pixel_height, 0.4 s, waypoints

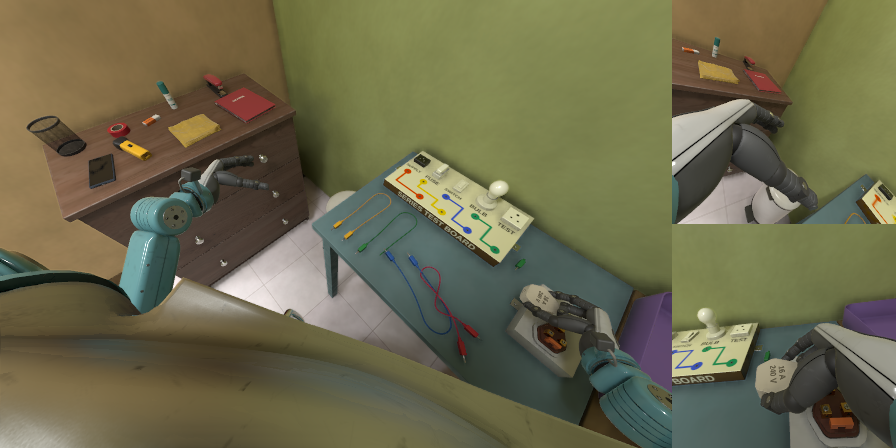R 472 526 129, -29 67 69, 92 0 38, 33, tips 15 13 124, 16 78 125, 6 44 63. L -198 398 405, 81 39 44, 51 -9 -86, 96, tips 15 12 123, 21 -106 124, 4 -106 125. Base. Camera 616, 0 84 54, 100 0 0

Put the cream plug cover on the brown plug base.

R552309094500448500486t501517498i501484497m500500500 L255172219 B500500500
